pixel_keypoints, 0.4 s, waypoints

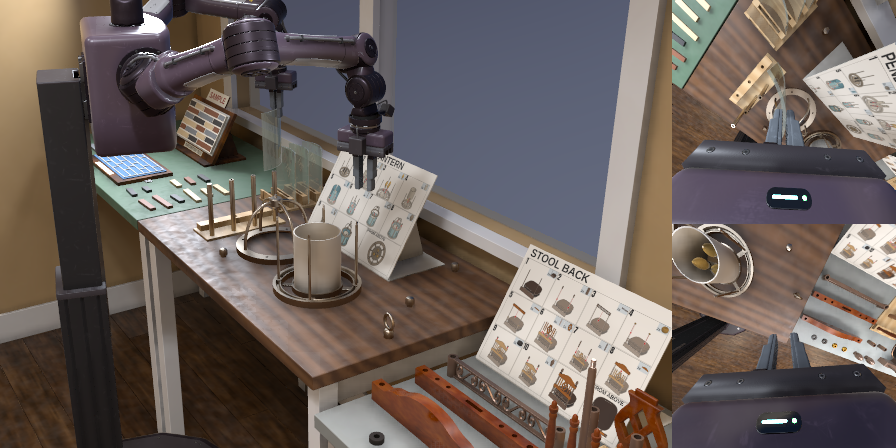R 62 -86 1841, 1 92 38, 87 18 -46, 18. L -168 -318 2448, 1 92 38, 95 11 -28, 5. Base. Camera 990, 0 -92 -38

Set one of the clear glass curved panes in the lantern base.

R528359500 L440280459443346458440344460 B500500500
